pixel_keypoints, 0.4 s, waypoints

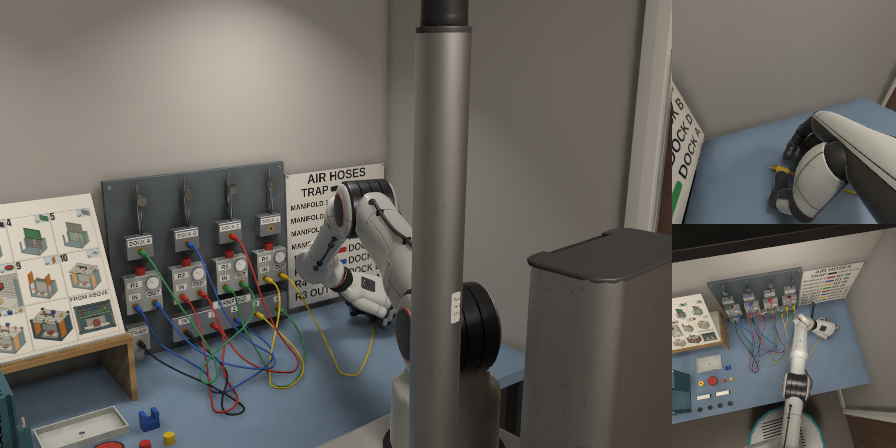R 100 239 1799, 4 65 76, 100 1 -6, 11, tips 25 44 155, 25 90 157, 9 62 105, -14 57 93, -31 56 85. Base. Camera 689, -1 -97 -25

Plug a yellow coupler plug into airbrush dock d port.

R537604502533643502542643502i499500500m500500500r500500499l500500500 B500500500
